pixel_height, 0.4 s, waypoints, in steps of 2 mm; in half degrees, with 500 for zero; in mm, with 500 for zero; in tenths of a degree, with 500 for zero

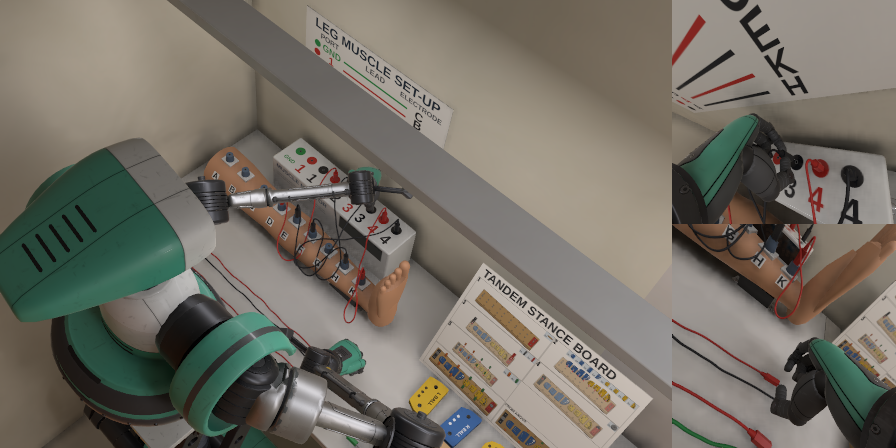R 93 1573 725, -1 100 1, 70 0 72, 12, tips 18 28 107, 17 66 108, 6 43 74, -10 40 66, -21 40 59. L 165 1438 1103, 8 100 4, -12 5 -99, 1, tips 17 -35 107, 18 -56 109, 7 -45 62, -11 -44 55, -22 -42 50. Base. Camera 2420, 5 81 58, 100 -6 0

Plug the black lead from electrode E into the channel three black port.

R338368423501500500499i500500500m500500500r500500500l500500500 L370202486499501500499t502487493i503513491m500500500r501500500l500500500 B500499500
